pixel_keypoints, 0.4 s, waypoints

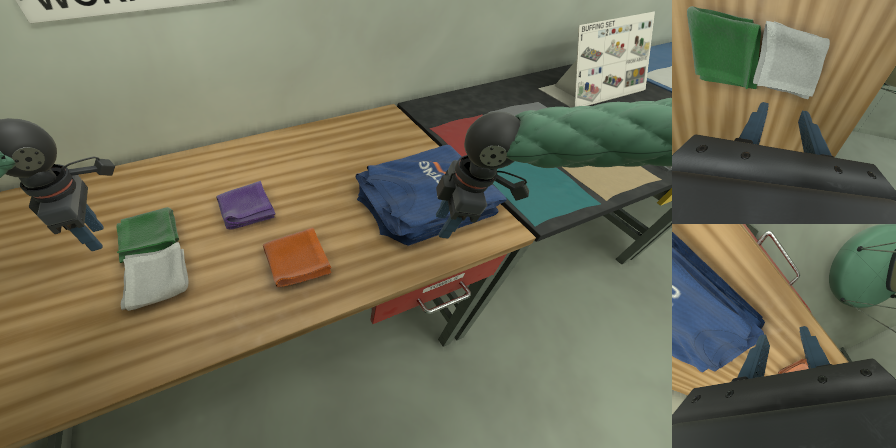R 224 -3 681, -13 62 78, -9 77 -63, 44. L -484 22 659, 0 66 75, 40 69 -61, 44. Base. Head 0 48. Camera 1491, 0 -66 -75

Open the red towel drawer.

R632435501604479500608515500 L190470459233553465233519465 B498505462
